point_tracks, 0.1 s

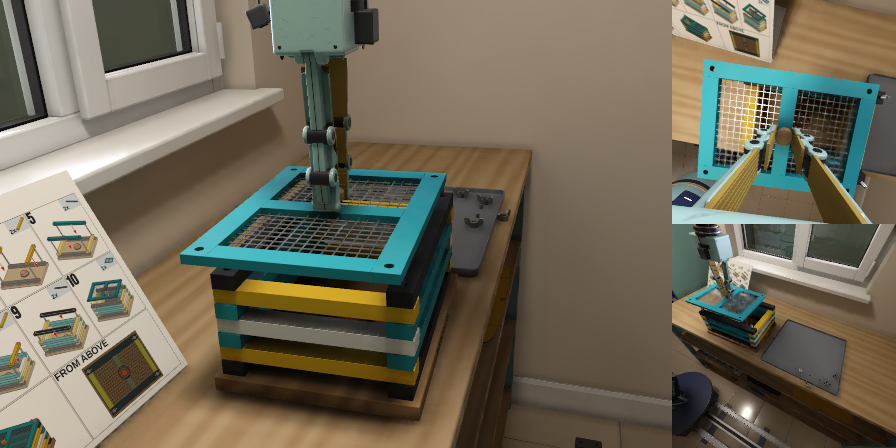R -6 -47 794, 4 93 36, 28 -36 89, 30. Base. Camera 492, -5 -93 -37
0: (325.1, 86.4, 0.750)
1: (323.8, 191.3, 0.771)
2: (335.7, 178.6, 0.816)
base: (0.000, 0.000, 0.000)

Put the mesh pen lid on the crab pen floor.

0: (326.1, 85.1, 0.753)
1: (327.0, 187.3, 0.782)
2: (334.5, 179.3, 0.811)
